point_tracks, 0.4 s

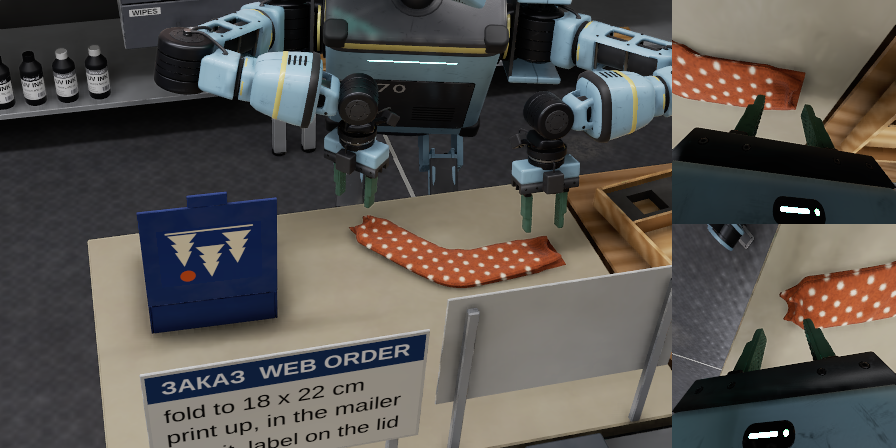R 35 -56 1967, -2 77 64, 83 37 -42, 53. L 378 -3 1935, 4 89 45, 97 -14 19, 51. Base. Camera 1293, 2 -77 -64
0: (355.8, 140.0, 1.890)
1: (337.6, 186.2, 1.982)
2: (370.4, 200.1, 1.951)
10: (545.1, 161.0, 1.881)
11: (560.3, 218.7, 1.942)
12: (523.6, 224.2, 1.928)
base: (0.000, 0.000, 0.000)

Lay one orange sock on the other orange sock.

0: (314.1, 108.8, 1.848)
1: (284.6, 160.6, 1.932)
2: (343.8, 168.0, 1.917)
10: (483.2, 155.8, 1.882)
11: (502.2, 215.0, 1.941)
12: (454.7, 213.0, 1.947)
